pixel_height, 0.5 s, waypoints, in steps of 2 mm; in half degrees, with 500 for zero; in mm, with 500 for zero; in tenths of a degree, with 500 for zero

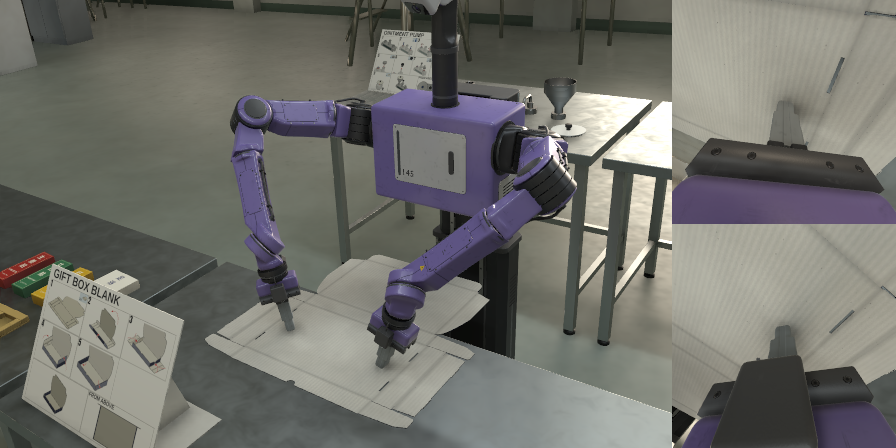R -186 959 1436, 18 97 -15, -98 16 -14, 0. L 27 961 1275, -26 95 18, 75 32 -58, 0. Base. Camera 1776, -3 44 90, 100 8 0

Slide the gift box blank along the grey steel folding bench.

R302323405500499499501 L396359404501499499500 B500500500
